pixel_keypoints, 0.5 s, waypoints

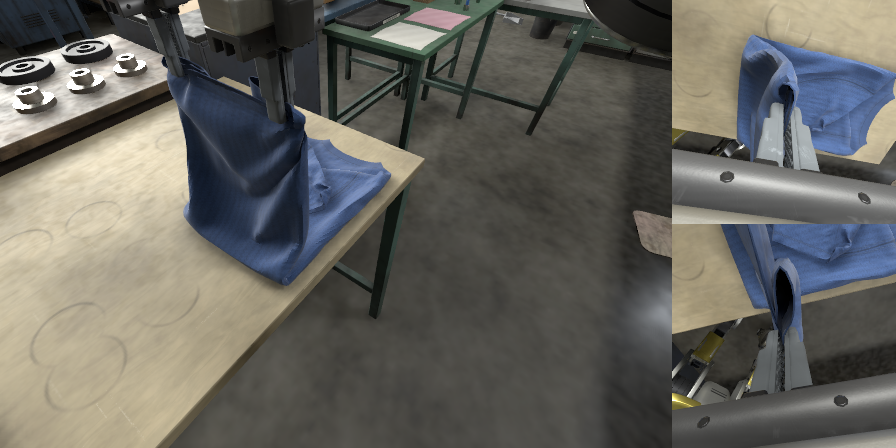R -64 -133 367, 0 66 75, 61 -59 52, 4. L -219 -223 446, 0 66 75, 61 -59 52, 4. Base. Head 0 49. Camera 1256, 0 -66 -75

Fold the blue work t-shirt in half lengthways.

R461196670464355635473346625 L348151636380286606370292613 B500500500
